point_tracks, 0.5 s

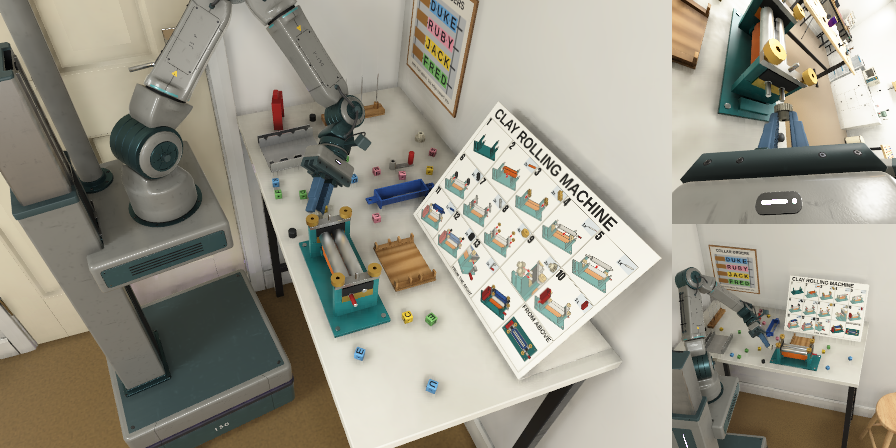R -42 -31 1038, -28 93 -24, -63 -36 -68, 15. Camera 796, 0 -70 -72
0: (330.6, 155.9, 1.067)
1: (320.0, 211.1, 1.050)
2: (308.9, 204.6, 1.026)

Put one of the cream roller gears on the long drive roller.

0: (331.8, 157.5, 1.065)
1: (319.0, 211.6, 1.042)
2: (312.6, 207.9, 1.029)
